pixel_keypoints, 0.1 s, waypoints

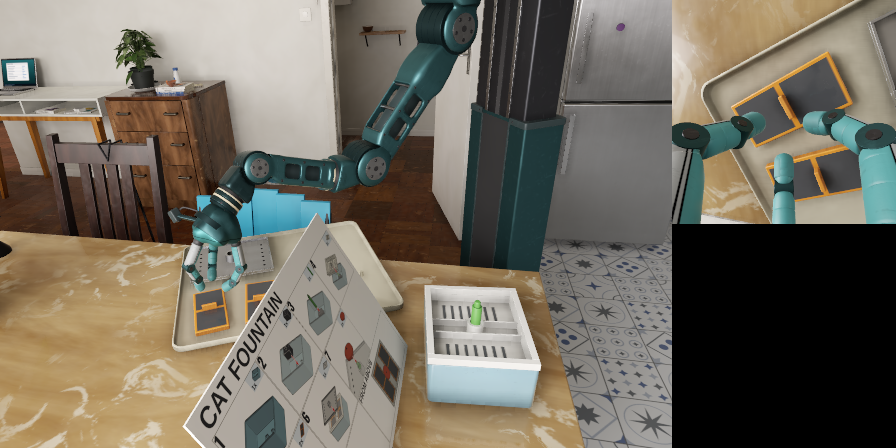R -247 114 933, -16 93 33, 67 -14 73, 39, tips 0 -27 152, 24 14 152, -24 14 152. Base. Camera 592, -6 -89 -46

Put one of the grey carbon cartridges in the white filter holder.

R370513494363601508384587499t500505500i496498500m504498500 B500500500
